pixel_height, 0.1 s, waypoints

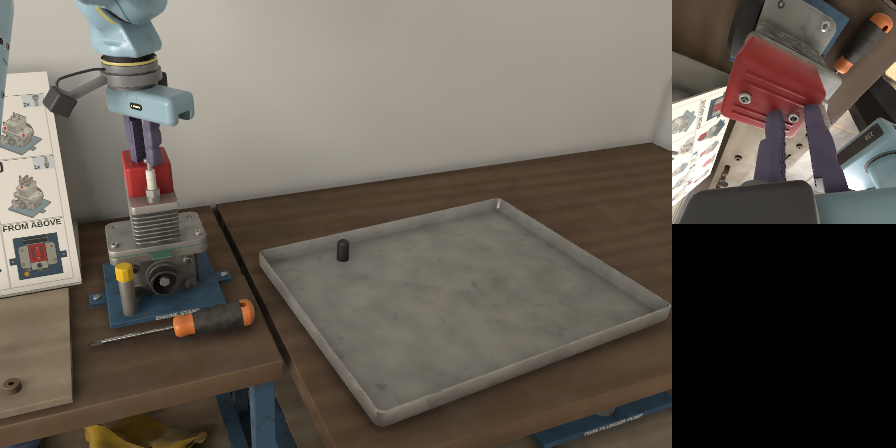R -236 301 727, 0 100 0, 87 0 -49, 16. Base. Camera 507, 1 48 88, 100 -3 0

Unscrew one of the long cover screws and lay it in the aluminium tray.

R146150206500603500500 B500500500
